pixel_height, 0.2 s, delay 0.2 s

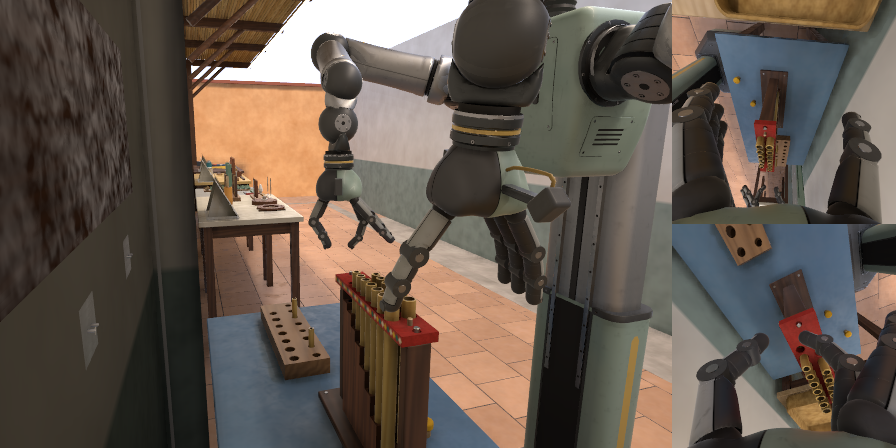R 8 210 873, 2 100 -1, 100 -2 -2, 32, tips 0 -26 145, 23 100 131, 0 24 146, -23 101 131. L 127 151 426, -4 99 16, -95 1 -30, 126, tips 0 76 145, 23 -74 147, 0 -74 147, -23 -74 147. Base. Camera 567, 0 20 98, 100 0 0

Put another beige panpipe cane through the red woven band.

R325235348500530501501t500500500i500501498m500500500r500502498 L459287415 B500500500
